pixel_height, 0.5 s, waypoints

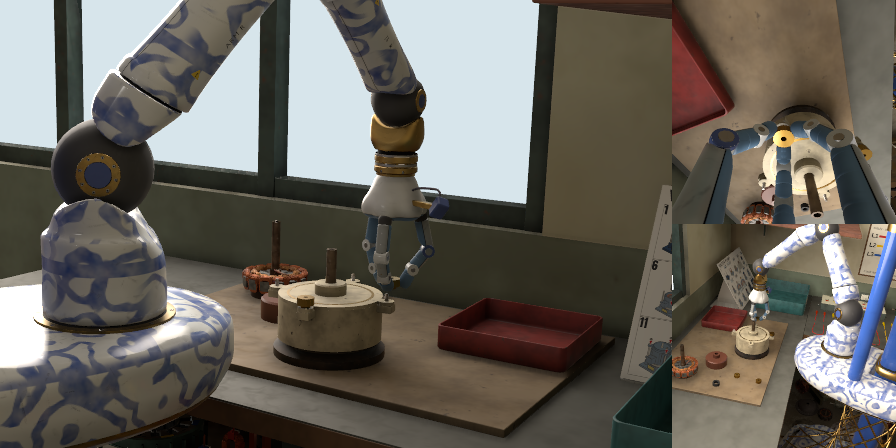R 88 336 1367, 0 100 0, -99 0 -14, 19, tips 0 -18 146, 15 8 146, -15 8 146. Base. Camera 473, 1 19 98, 100 -3 0

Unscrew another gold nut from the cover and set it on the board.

R427312107500614500485t500512494i486490491m515490491 B500500500
